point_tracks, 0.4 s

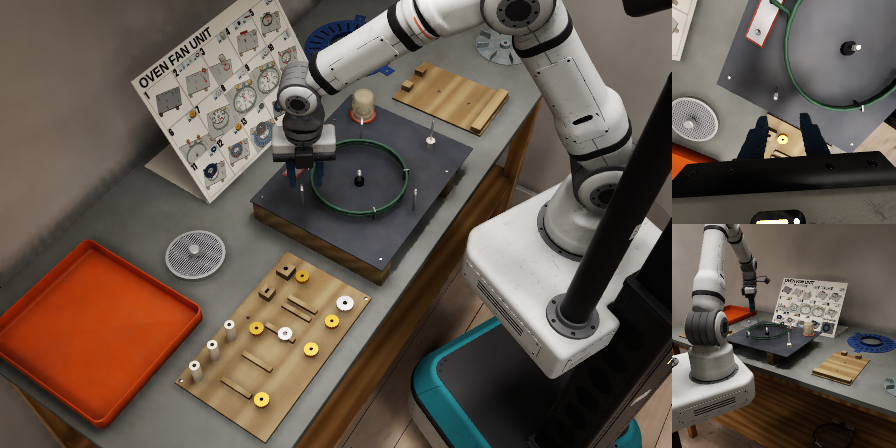R -57 -84 1338, 0 61 79, 100 -3 2, 38. Base. Camera 1170, 0 -61 -79
0: (302.4, 132.8, 1.243)
1: (289.5, 178.6, 1.338)
2: (320.3, 177.7, 1.339)
base: (0.000, 0.000, 0.000)

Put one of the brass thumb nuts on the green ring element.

0: (299.5, 168.8, 1.223)
1: (287.2, 216.7, 1.312)
2: (316.9, 208.2, 1.324)
base: (0.000, 0.000, 0.001)
